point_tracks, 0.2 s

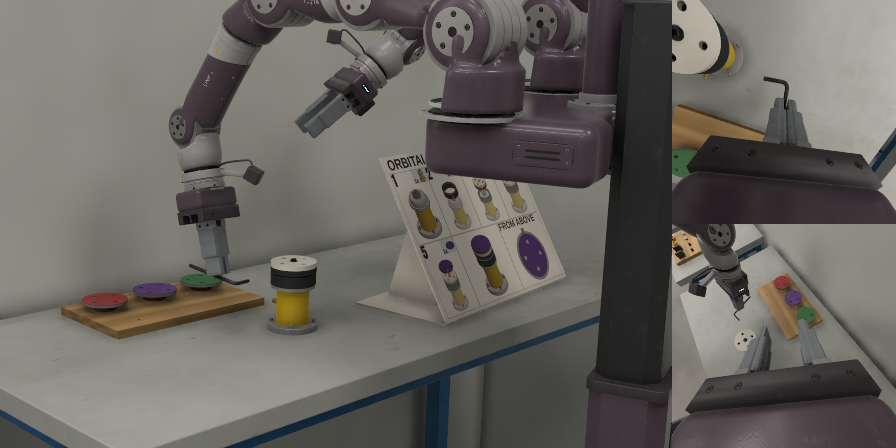R -46 -169 1923, -74 66 -11, -35 -24 90, 40. L -184 67 1746, 16 99 0, -52 9 -85, 5. Base. Camera 1423, 3 -98 -22
0: (359.7, 79.2, 1.936)
1: (313.9, 127.4, 1.896)
2: (302.3, 121.6, 1.950)
10: (204.4, 190.3, 1.746)
11: (212.1, 267.2, 1.735)
12: (221.7, 265.3, 1.756)
base: (0.000, 0.000, 0.000)

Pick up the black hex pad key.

0: (348.6, 86.5, 1.923)
1: (304.2, 135.9, 1.880)
2: (287.7, 124.8, 1.926)
10: (198.6, 182.8, 1.728)
11: (218.7, 258.2, 1.731)
12: (221.6, 256.0, 1.751)
